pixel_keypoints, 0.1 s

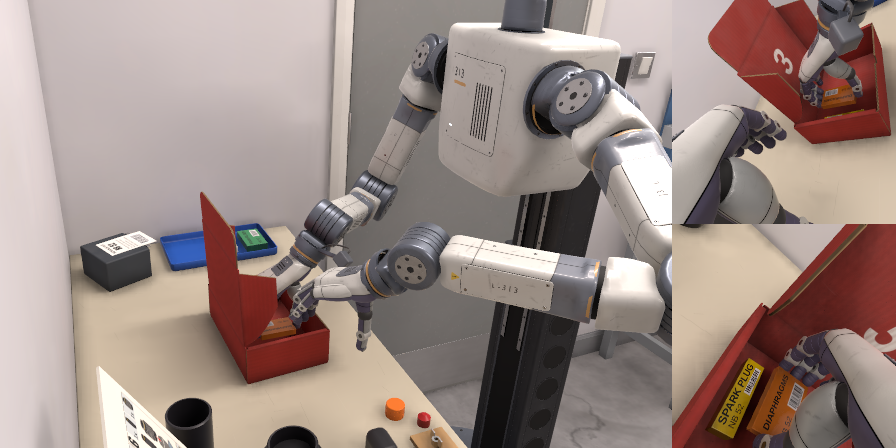R -114 195 1138, -7 92 39, -89 12 -44, 65, tips 16 6 124, 21 86 125, 3 86 125, -12 86 121, -27 83 109. L -2 160 932, -18 85 49, 81 41 -41, 86, tips 15 4 125, 21 -97 125, 4 -97 125, -12 -98 122, -28 -98 106. Base. Camera 710, 4 -91 -41

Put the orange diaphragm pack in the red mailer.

R439590510456664508422677515t500512500i500494500m500495500r500498500l500501500 Lt500500500i500500500m500500500r500500500l499499500 B500500500
